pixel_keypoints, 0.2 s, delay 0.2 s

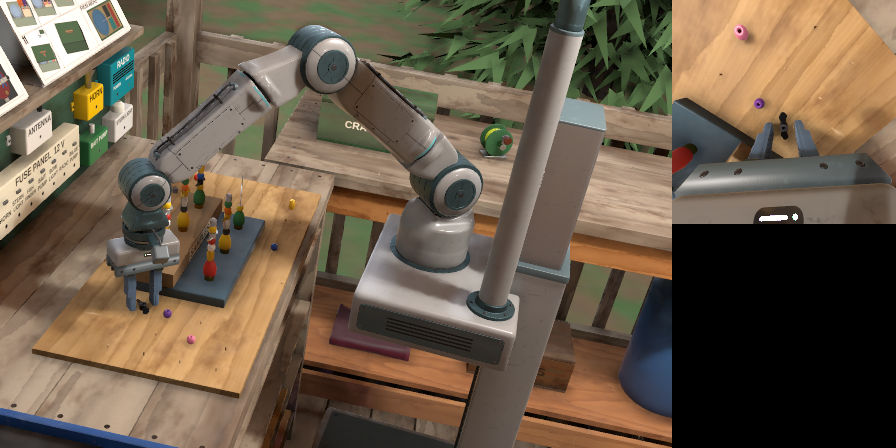R -334 131 1403, -13 87 48, -83 17 -54, 30. Base. Camera 865, 14 -87 -48

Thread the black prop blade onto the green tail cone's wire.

R308523500313609494301613505 B500500500
